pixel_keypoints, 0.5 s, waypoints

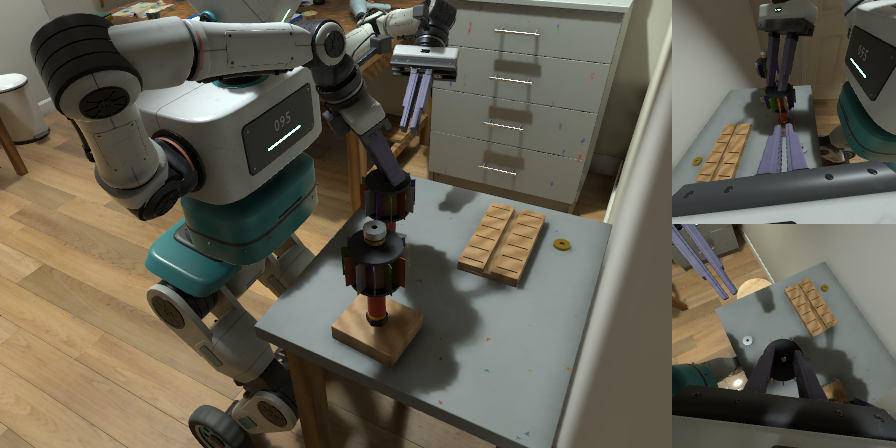R 91 -91 873, 45 59 67, 39 54 -74, 36. L 141 -191 993, -26 93 -27, -93 -17 32, 8. Base. Camera 652, -7 -79 -61

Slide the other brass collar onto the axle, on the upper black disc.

R509329462536394468552416467 L596284486575368492610369488 B500500500
